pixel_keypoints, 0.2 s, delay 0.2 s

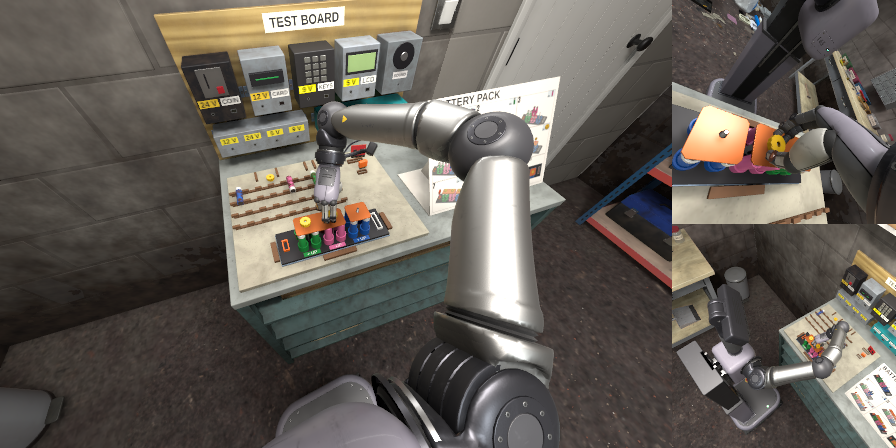R -10 -25 574, 1 61 79, -20 78 -60, 17, tips 12 25 104, 20 55 105, 6 54 105, -9 36 47. Base. Head -25 52. Camera 1384, 0 -61 -79

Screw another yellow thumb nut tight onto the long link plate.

R494423502500480484491484517t502508498i499496499m499495499r500500500
